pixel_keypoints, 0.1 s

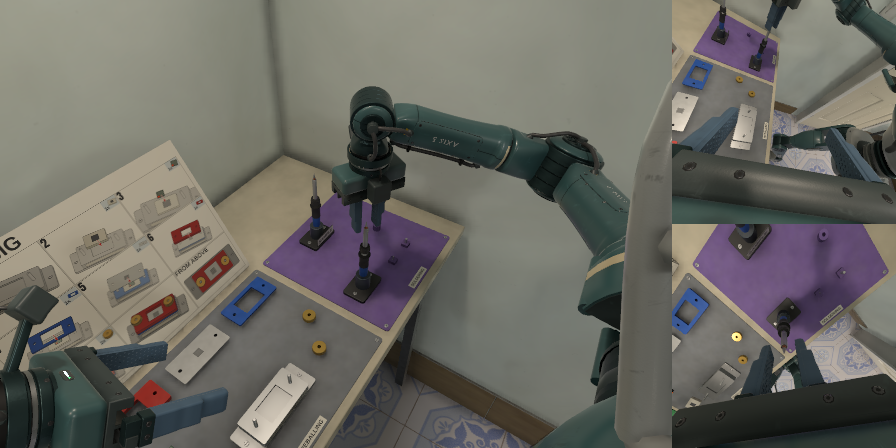R 54 -5 748, 1 73 69, 90 -30 31, 28. L -158 155 436, 66 5 75, 73 19 -65, 110. Base. Camera 693, 0 -73 -69

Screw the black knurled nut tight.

R532411502522498506536491498 L210771500
